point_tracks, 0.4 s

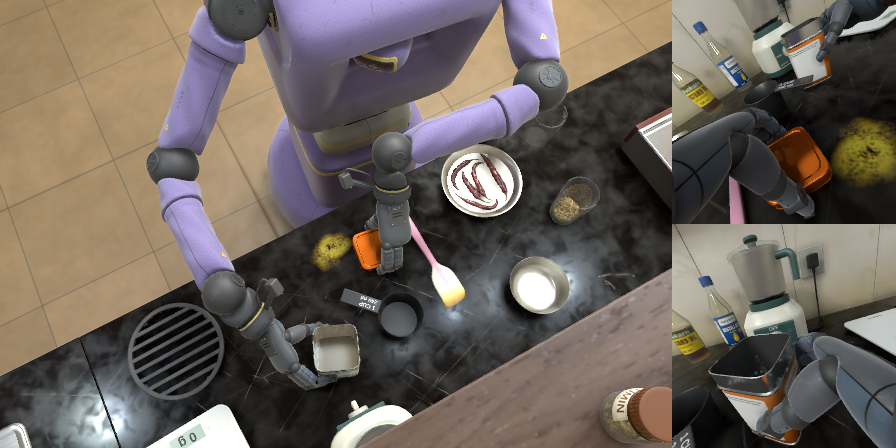R -20 221 980, 83 13 55, 9 93 -36, 68, tips 16 -1 106, 26 82 107, 7 82 107. L 80 43 1092, -19 42 89, -33 -88 35, 76, tips 17 5 106, 26 -87 106, 7 -87 106. Camera 1054, -2 -35 -94
0: (260.7, 351.4, 0.914)
1: (321.6, 326.5, 0.995)
2: (325.6, 378.4, 0.964)
3: (0.016, -0.001, 0.106)
4: (0.026, 0.082, 0.107)
5: (0.007, 0.082, 0.107)
10: (394.3, 218.5, 0.985)
11: (368.0, 223.2, 1.108)
12: (385.8, 268.3, 1.075)
13: (0.017, 0.005, 0.106)
14: (0.026, -0.087, 0.106)
15: (0.007, -0.087, 0.106)

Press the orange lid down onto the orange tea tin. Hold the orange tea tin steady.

0: (258.1, 348.6, 0.910)
1: (319.7, 328.6, 0.989)
2: (322.9, 371.2, 0.963)
3: (0.019, 0.034, 0.103)
4: (0.026, 0.057, 0.104)
5: (0.007, 0.068, 0.106)
10: (394.4, 217.0, 0.978)
11: (369.1, 225.0, 1.099)
12: (384.1, 263.0, 1.071)
13: (0.019, -0.039, 0.104)
14: (0.026, -0.051, 0.101)
15: (0.007, -0.066, 0.105)
